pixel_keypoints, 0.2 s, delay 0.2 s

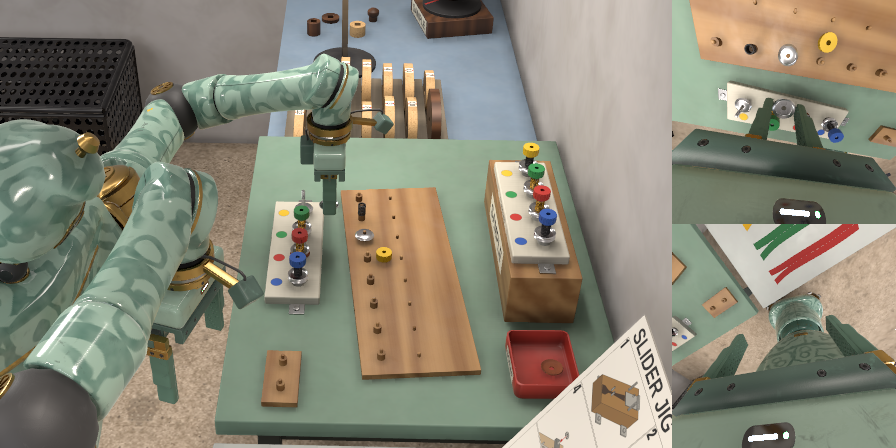R -162 146 1095, -1 79 61, -32 58 -75, 110. L -10 -38 1561, 0 80 60, 0 60 -80, 31. Base. Camera 1014, 1 -79 -61

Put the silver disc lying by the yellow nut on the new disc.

R347571500 L468341537469443540469424531 B500500500
